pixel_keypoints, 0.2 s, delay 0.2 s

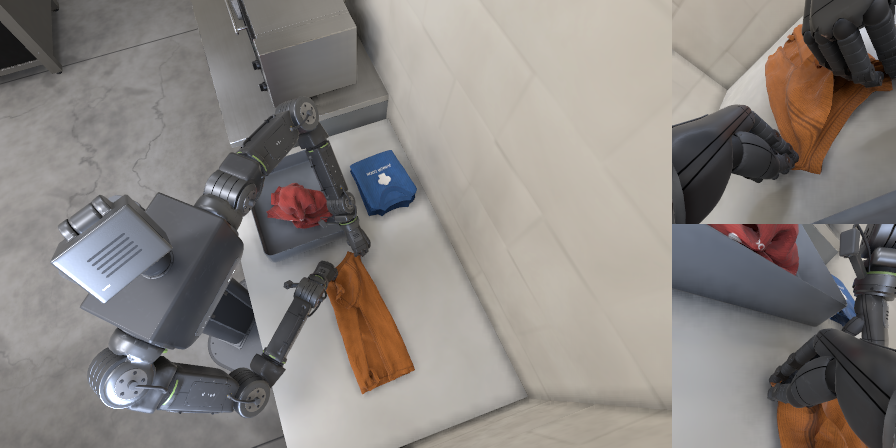R -41 172 1231, 6 39 92, 36 -87 35, 1, tips 13 31 106, 19 43 106, 4 45 105, -11 39 103, -23 40 91. L 70 100 1255, 11 49 86, -47 -74 48, 0, tips 11 -40 103, 18 -41 105, 3 -38 105, -11 -39 102, -23 -40 92. Base. Camera 1208, -5 -40 -92

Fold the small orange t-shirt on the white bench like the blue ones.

R483560501486578503488574500t503527488i498485493m500493497r500500500l500500500 L515514483514530491521549478t501524501i501479500m501478500r500475500l500477500 B500500500
